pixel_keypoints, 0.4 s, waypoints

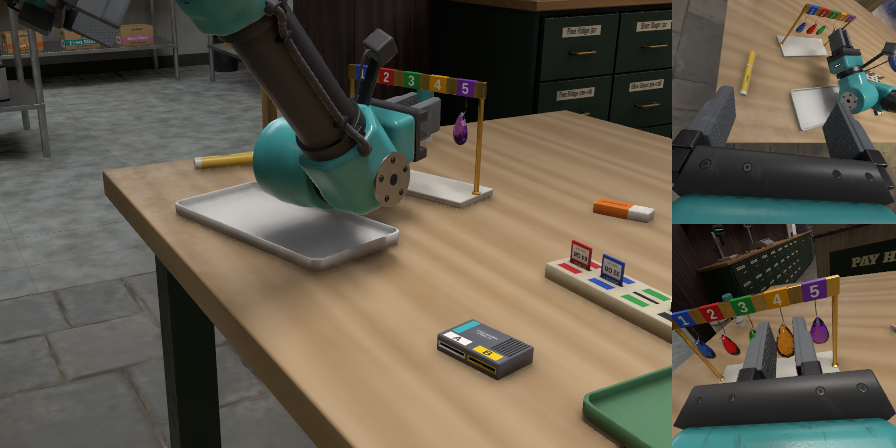R 95 -125 934, 66 -34 67, 75 27 -61, 21. L -266 -241 976, 87 38 31, 33 0 -94, 94. Camera 1103, 0 -94 -34

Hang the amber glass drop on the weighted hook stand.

R517380504577334497591339510
